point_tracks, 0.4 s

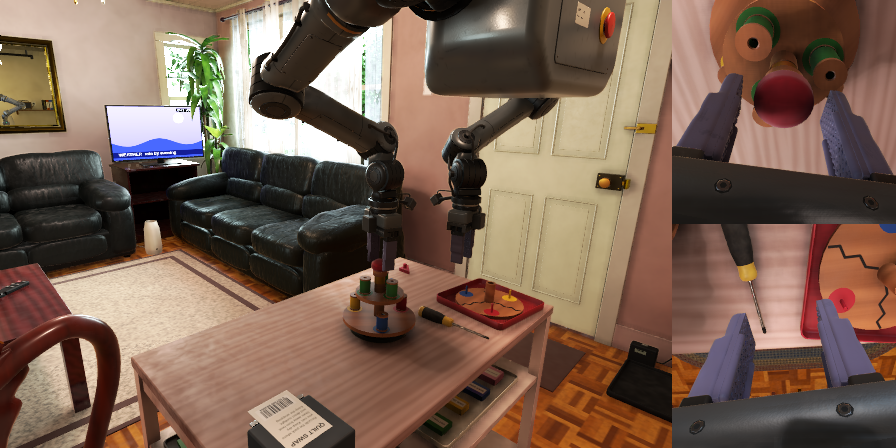R 318 79 1046, 0 97 26, 64 -20 74, 47. L 108 88 994, -1 96 27, 43 25 -87, 59. Base. Camera 1330, 1 -96 -27
0: (464.4, 208.2, 1.015)
1: (455.0, 257.8, 1.021)
2: (466.0, 251.0, 1.071)
10: (381.9, 211.3, 0.962)
11: (388.5, 265.2, 0.960)
12: (371.5, 254.6, 1.028)
base: (0.000, 0.000, 0.000)

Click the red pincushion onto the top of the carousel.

0: (464.4, 208.1, 1.015)
1: (454.9, 257.8, 1.021)
2: (465.9, 251.0, 1.071)
10: (383.0, 184.9, 0.945)
11: (389.7, 239.7, 0.943)
12: (372.3, 230.6, 1.011)
